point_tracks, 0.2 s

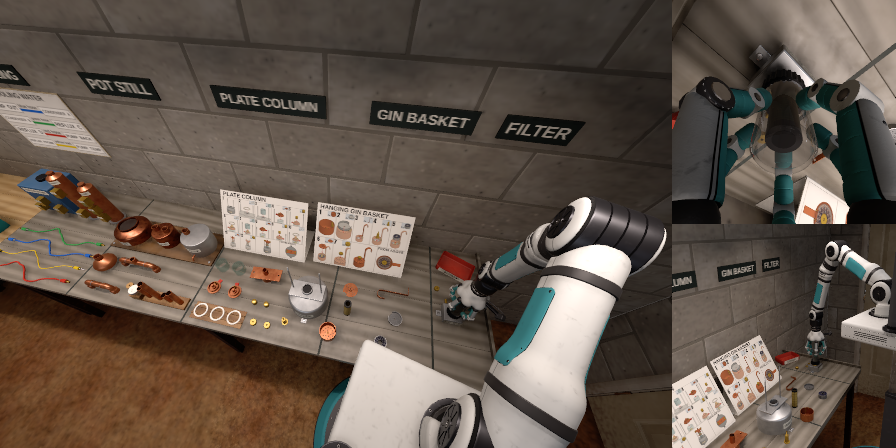R 480 311 939, 0 62 78, -94 -28 22, 46, tips 0 -31 146, 29 -9 146, 18 25 147, -19 25 146, -30 -10 147. Base. Camera 1812, 0 -62 -79
0: (474.4, 291.7, 0.845)
1: (469.5, 307.4, 0.932)
2: (451.5, 301.5, 0.946)
3: (0.000, -0.031, 0.146)
4: (0.029, -0.009, 0.146)
5: (0.018, 0.025, 0.147)
6: (-0.019, 0.025, 0.146)
7: (-0.030, -0.010, 0.147)
base: (0.000, 0.000, 0.000)

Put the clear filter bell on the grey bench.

0: (474.9, 291.2, 0.842)
1: (467.3, 303.4, 0.937)
2: (454.4, 304.6, 0.934)
3: (0.000, -0.020, 0.142)
4: (0.015, -0.005, 0.140)
5: (0.007, 0.010, 0.139)
6: (-0.010, 0.012, 0.140)
7: (-0.014, -0.004, 0.139)
